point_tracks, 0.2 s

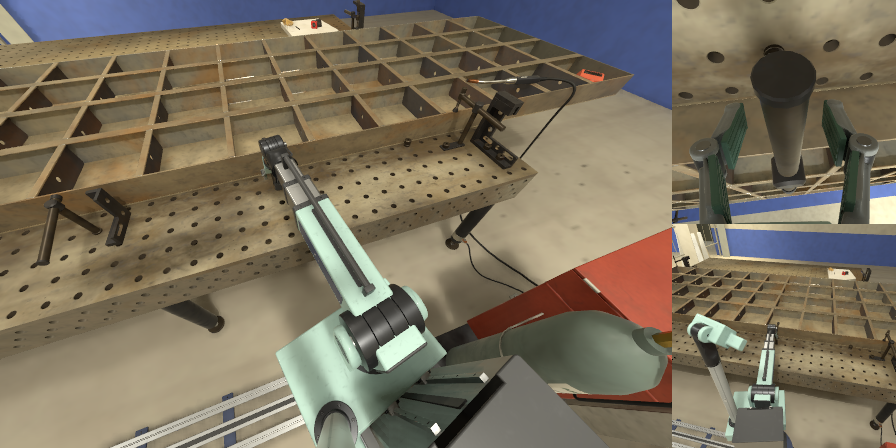R -258 -206 935, -24 16 96, -94 22 -27, 61. Base. Camera 823, 0 -58 -81
0: (272.6, 161.5, 0.821)
1: (282.9, 172.1, 0.946)
2: (263.4, 175.2, 0.924)
base: (0.000, 0.000, 0.000)

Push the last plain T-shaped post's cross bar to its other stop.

0: (272.5, 161.5, 0.820)
1: (278.1, 172.8, 0.941)
2: (268.3, 174.4, 0.930)
